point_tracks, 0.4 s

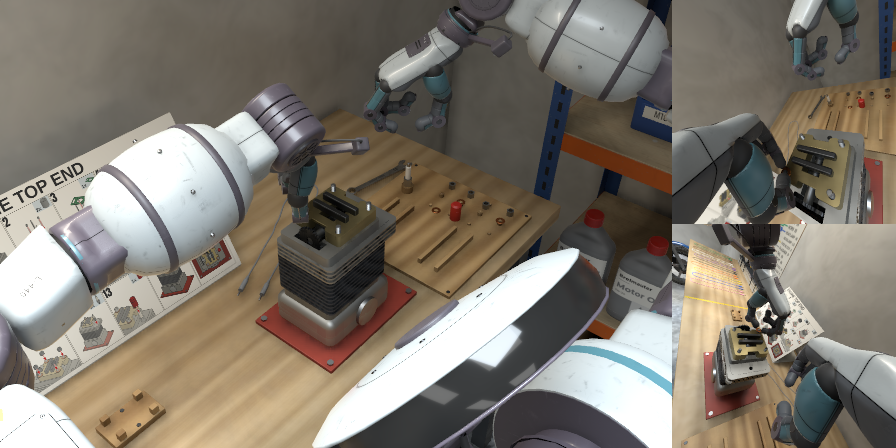R 113 -152 1242, 1 76 65, -100 5 -5, 13, tips 24 34 133, 26 82 135, 9 54 92. L -57 -25 1176, 1 76 65, 12 64 -76, 2, tips 24 -40 134, 27 -71 136, 9 -55 85. Base. Camera 1786, -1 -76 -65
0: (408.9, 62.7, 1.163)
1: (415.2, 128.6, 1.242)
2: (394.6, 129.6, 1.241)
3: (0.024, 0.034, 0.133)
4: (0.026, 0.082, 0.135)
5: (0.009, 0.054, 0.092)
10: (294.1, 141.3, 1.099)
11: (298.3, 211.1, 1.168)
12: (297.1, 202.0, 1.185)
13: (0.024, -0.040, 0.134)
14: (0.027, -0.071, 0.136)
15: (0.009, -0.055, 0.085)
base: (0.000, 0.000, 0.000)

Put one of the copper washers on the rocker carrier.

0: (408.9, 62.7, 1.163)
1: (415.3, 128.6, 1.242)
2: (394.7, 129.6, 1.241)
3: (0.024, 0.034, 0.134)
4: (0.025, 0.082, 0.135)
10: (294.2, 143.0, 1.101)
11: (298.3, 212.2, 1.171)
12: (297.2, 204.0, 1.186)
13: (0.024, -0.043, 0.133)
14: (0.028, -0.068, 0.134)
